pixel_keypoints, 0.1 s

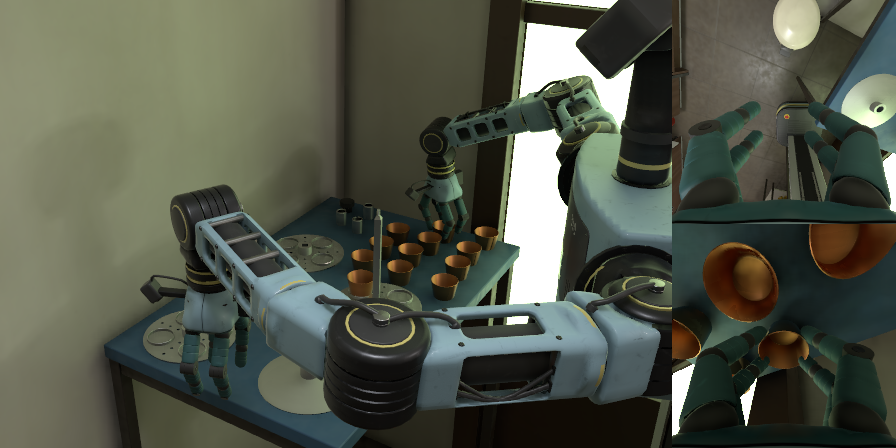R 242 5 1761, 12 85 51, -51 -39 77, 33, tips 19 -25 130, 19 25 130, -19 25 130, -19 -25 130. L -150 189 1014, 0 90 45, 19 -44 88, 49, tips 19 33 131, 19 -32 131, -19 -32 131, -19 32 131. Base. Camera 825, 0 -89 -45

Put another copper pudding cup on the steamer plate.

R604430500612506503601496496t500504499i500494499m500493498r500508498 L377598500391694500374742500t500499500i500500500m500500500r500500500 B500500500
